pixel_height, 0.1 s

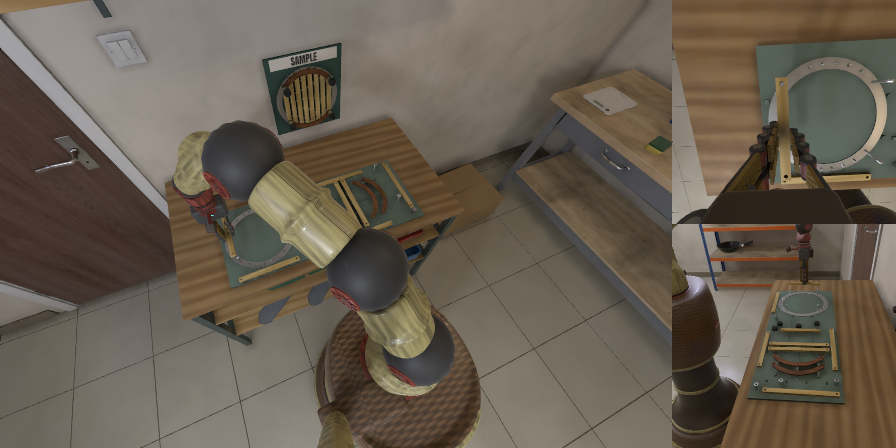R -375 839 459, 0 100 1, 92 -1 38, 17. Camera 938, 1 86 51, 100 -1 0

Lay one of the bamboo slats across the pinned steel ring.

R223234092500500501492
